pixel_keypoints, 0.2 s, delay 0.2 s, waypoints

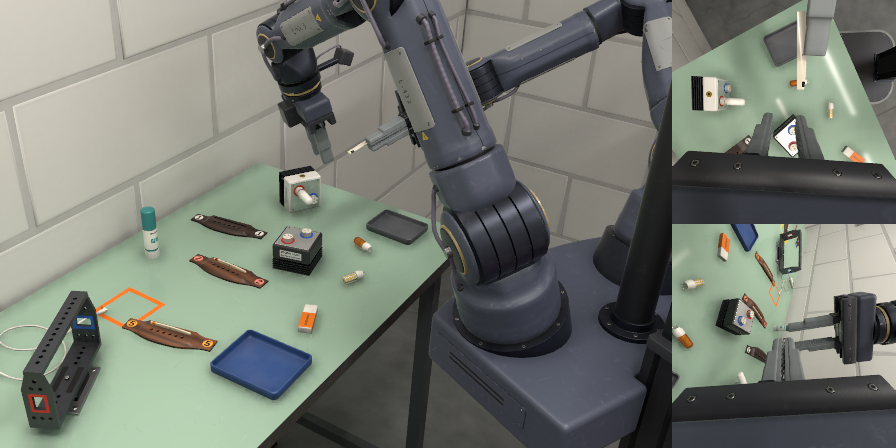R 67 -142 1372, -85 50 -19, -33 -77 -55, 2. L -23 -125 1364, 25 75 61, 41 49 -77, 27. Base. Camera 788, 2 -86 -51

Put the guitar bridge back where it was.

R591322499537379497533366502 L437323533454429516449397537 B500500500
